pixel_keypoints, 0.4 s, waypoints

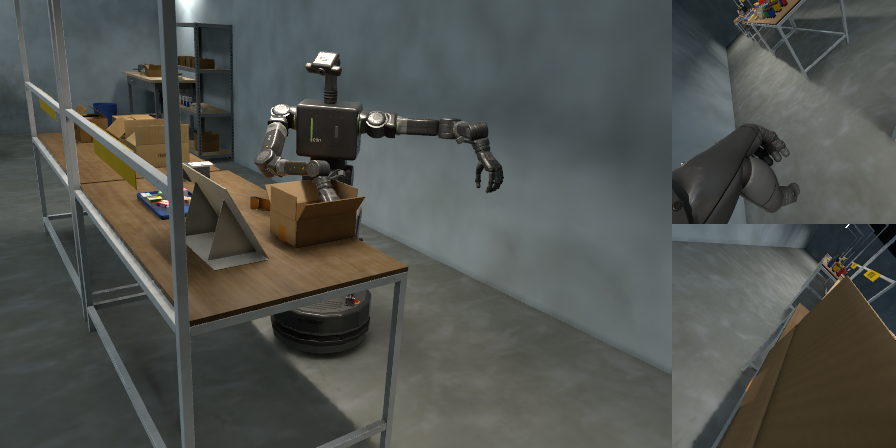R -6 -2 2088, -5 94 33, 57 29 -77, 37, tips 15 19 124, 21 71 125, 4 71 125, -12 71 121, -28 69 109. L 574 -143 2084, -9 92 38, -50 -37 78, 40, tips 15 -19 124, 21 -74 126, 4 -75 125, -13 -75 121, -27 -77 109. Base. Camera 1491, 5 -94 -32

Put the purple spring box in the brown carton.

R499455500494497497501501503t501514498i500493498m500496499r500498500l500500500 L652399500639439503652447498t500501500i500500500m500499500r500499500l500500500 B500500500
